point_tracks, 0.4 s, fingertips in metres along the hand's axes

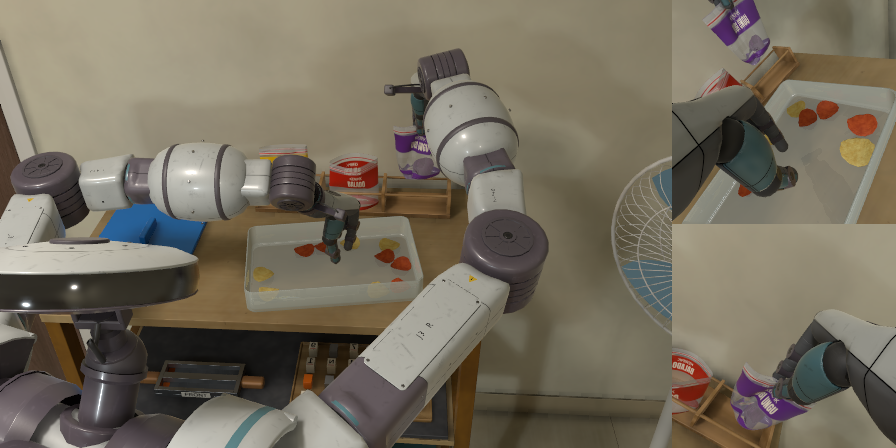R 188 -221 1521, 3 65 76, 4 -76 65, 0, tips 22 48 155, 30 67 156, 6 62 154. L 11 51 1437, 4 81 59, -52 52 -67, 13, tips 22 -35 153, 23 -82 155, 9 -54 93. Camera 947, -4 -82 -58
0: (424.2, 78.6, 1.429)
1: (420.8, 125.7, 1.514)
2: (420.4, 119.6, 1.527)
3 thumb: (0.022, 0.048, 0.155)
4 index: (0.030, 0.067, 0.156)
5 middle: (0.006, 0.062, 0.154)
10: (338.0, 200.0, 1.367)
11: (336.3, 252.0, 1.426)
12: (344.4, 243.4, 1.448)
13 thumb: (0.022, -0.035, 0.153)
14 index: (0.023, -0.082, 0.155)
15 middle: (0.009, -0.054, 0.093)

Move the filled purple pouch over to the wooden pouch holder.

0: (422.0, 75.2, 1.449)
1: (419.7, 120.9, 1.536)
2: (419.4, 114.6, 1.549)
3 thumb: (0.023, 0.064, 0.150)
4 index: (0.029, 0.055, 0.152)
5 middle: (0.006, 0.059, 0.153)
10: (337.8, 199.9, 1.366)
11: (336.2, 251.9, 1.426)
12: (344.3, 243.4, 1.448)
14 index: (0.022, -0.082, 0.155)
15 middle: (0.009, -0.055, 0.093)
